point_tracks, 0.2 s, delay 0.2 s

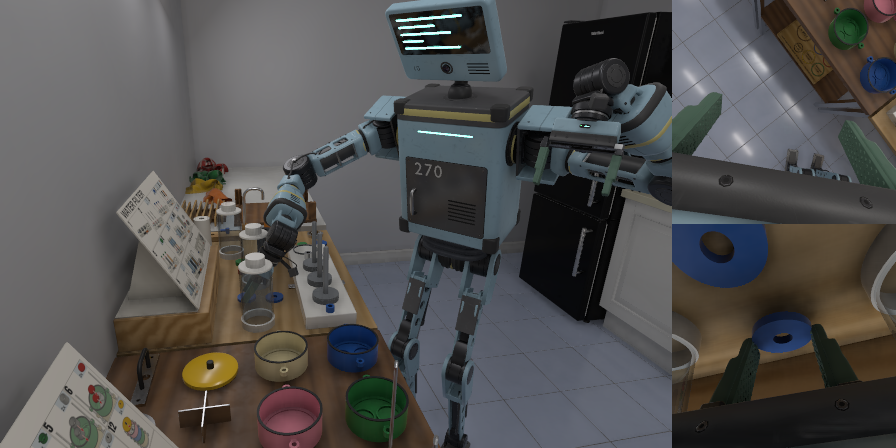R -262 204 1271, -52 82 22, 12 33 -93, 49. L 453 -78 832, -29 96 -2, -79 -23 58, 110. Base. Camera 654, 1 -94 -33
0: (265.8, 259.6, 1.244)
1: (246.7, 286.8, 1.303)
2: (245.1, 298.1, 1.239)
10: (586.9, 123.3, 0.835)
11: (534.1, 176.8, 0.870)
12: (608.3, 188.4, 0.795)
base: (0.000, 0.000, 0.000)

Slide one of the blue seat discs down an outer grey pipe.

0: (266.8, 231.0, 1.215)
1: (247.2, 260.7, 1.271)
2: (246.0, 269.9, 1.213)
10: (587.0, 123.4, 0.835)
11: (534.2, 177.0, 0.870)
12: (608.3, 188.6, 0.795)
